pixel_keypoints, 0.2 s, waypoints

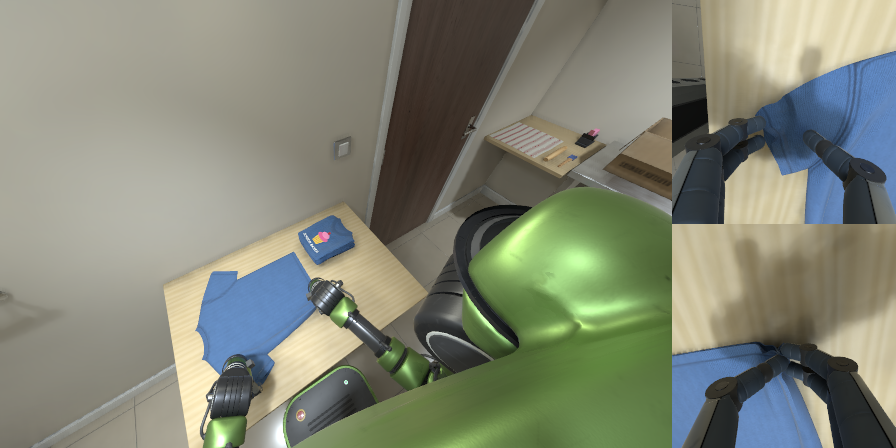R -56 301 845, 0 63 77, 47 68 -56, 0, tips 0 -4 140, 12 6 144, -12 8 145. L -263 481 696, 2 66 75, -58 -60 54, 40, tips 0 30 146, 12 -28 147, -12 -28 147. Base. Camera 1737, 0 -63 -78

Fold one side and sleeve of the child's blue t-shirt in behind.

R483598499t500519488i500483490m500481490 L402721506411713509420746502t500500500i500500500m500500500 B500501500
